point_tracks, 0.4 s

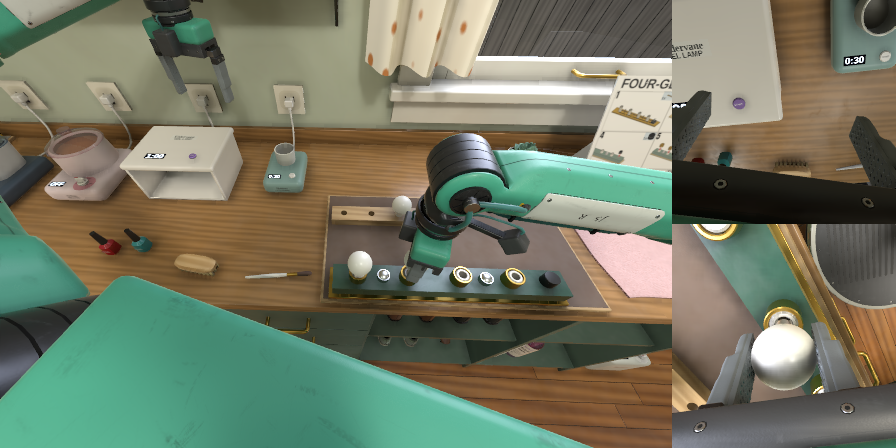R 144 71 450, 0 61 79, -36 74 -57, 43. L -281 -283 531, 0 61 79, 95 25 -20, 110. Base. Camera 1367, 0 -61 -79
0: (436.3, 221.9, 0.355)
1: (418.1, 248.7, 0.468)
2: (411.9, 277.9, 0.432)
10: (173.9, 18.8, 0.437)
11: (229.0, 94.5, 0.519)
12: (177.5, 85.4, 0.544)
base: (0.000, 0.000, 0.000)

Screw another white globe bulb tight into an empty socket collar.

0: (434.2, 226.6, 0.364)
1: (422.4, 255.9, 0.472)
2: (404.4, 275.6, 0.447)
10: (173.9, 18.9, 0.437)
11: (229.0, 94.6, 0.519)
12: (177.4, 85.5, 0.544)
